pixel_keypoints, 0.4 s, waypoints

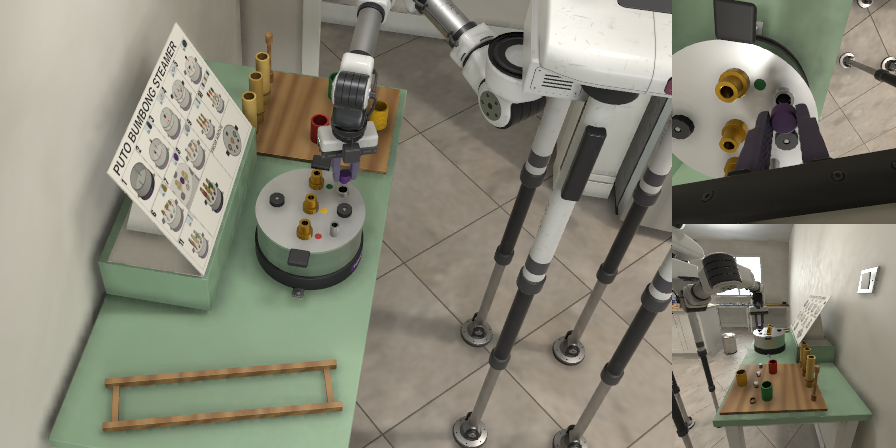R 18 -103 1759, -5 63 77, 98 -13 17, 24. Base. Camera 1481, 5 -63 -77

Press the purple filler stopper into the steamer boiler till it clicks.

R510365503502427504512427502 B500500500
